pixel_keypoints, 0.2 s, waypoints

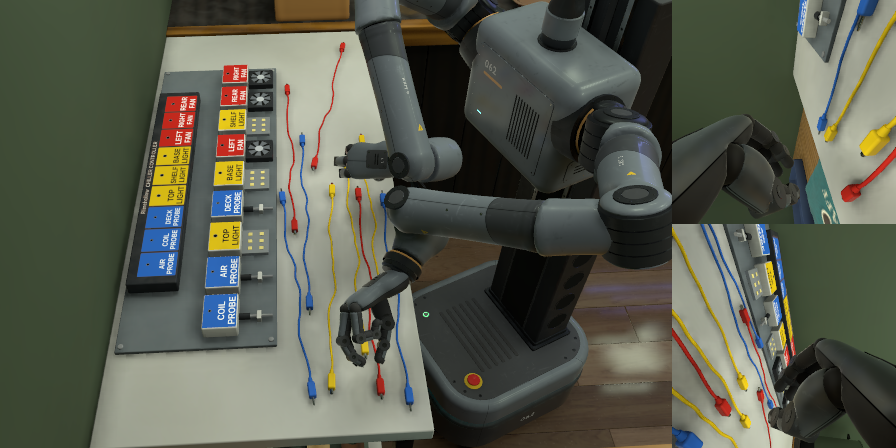R 45 -108 1373, -11 -4 99, -99 -6 -11, 19, tips 17 29 123, 25 64 124, 6 64 124, -13 40 67. L 52 208 1102, 7 99 -9, 95 -4 30, 19, tips 17 -29 123, 25 -65 124, 6 -64 124, -13 -41 67. Base. Camera 1040, 0 -67 -74

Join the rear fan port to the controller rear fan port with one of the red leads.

R530427521532424519510420519t500500500i500500500m500500500r500500500 L529585513547695514522699513t500500500i500500500m500500500r500500500
